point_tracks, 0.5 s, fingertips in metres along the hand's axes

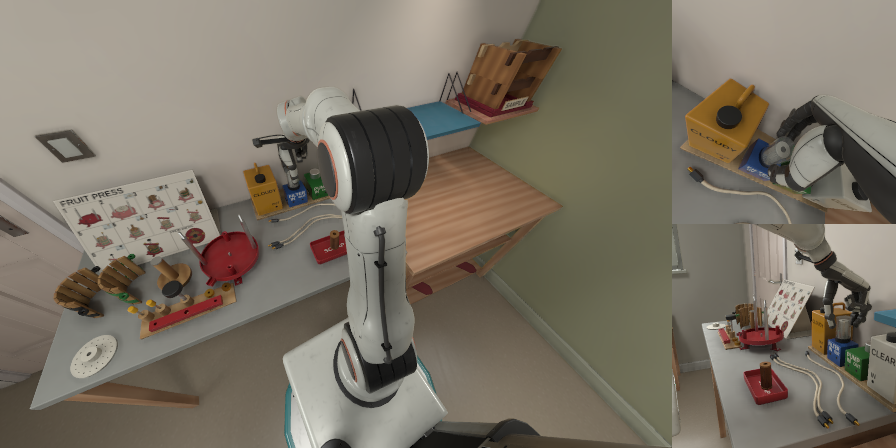R -167 -192 849, 1 66 75, -36 -70 62, 56, tips 21 28 177, 34 105 178, 9 105 178, -14 57 93, -30 55 83. Camera 666, 0 -65 -76
0: (285.3, 143.0, 0.759)
1: (293.2, 178.1, 0.826)
2: (288.6, 166.9, 0.873)
3 thumb: (0.021, 0.028, 0.177)
4 index: (0.034, 0.105, 0.178)
5 middle: (0.009, 0.105, 0.178)
6 ring: (-0.014, 0.057, 0.093)
7 little: (-0.030, 0.055, 0.083)

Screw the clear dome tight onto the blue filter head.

0: (285.8, 142.6, 0.759)
1: (297.7, 176.1, 0.833)
2: (284.6, 168.0, 0.866)
5 middle: (0.009, 0.106, 0.178)
6 ring: (-0.014, 0.058, 0.093)
7 little: (-0.030, 0.056, 0.085)
